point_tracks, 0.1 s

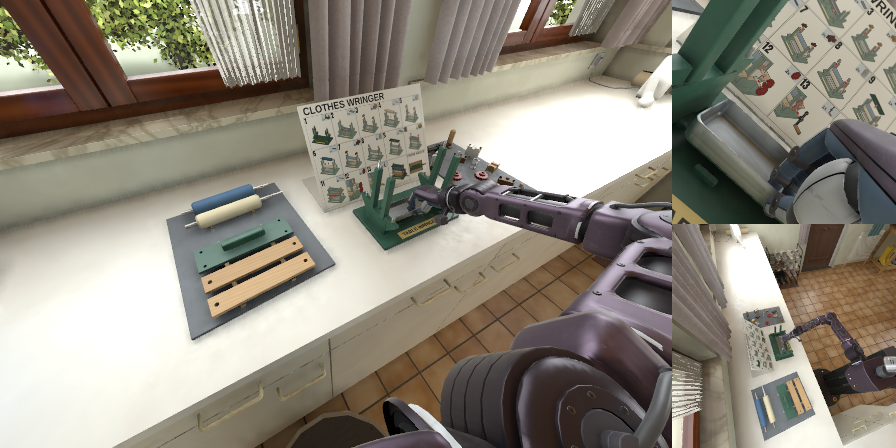R 222 -37 692, -13 50 85, -48 -78 39, 0, tips 13 35 103, 20 44 105, 5 44 105, -9 36 47, -18 35 43. Base. Head -28 46. Camera 513, 0 -69 -72
0: (432.9, 183.1, 0.590)
1: (414.9, 212.9, 0.689)
2: (410.7, 207.5, 0.696)
3: (0.013, 0.035, 0.103)
4: (0.020, 0.044, 0.105)
5: (0.005, 0.044, 0.105)
6: (-0.009, 0.036, 0.047)
7: (-0.018, 0.035, 0.043)
base: (0.000, 0.000, 0.000)
head: (-0.487, 0.803)

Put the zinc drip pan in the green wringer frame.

0: (432.3, 185.3, 0.594)
1: (414.6, 214.5, 0.692)
2: (410.3, 209.2, 0.700)
3: (0.019, 0.073, 0.075)
4: (0.014, 0.022, 0.091)
5: (0.003, 0.021, 0.088)
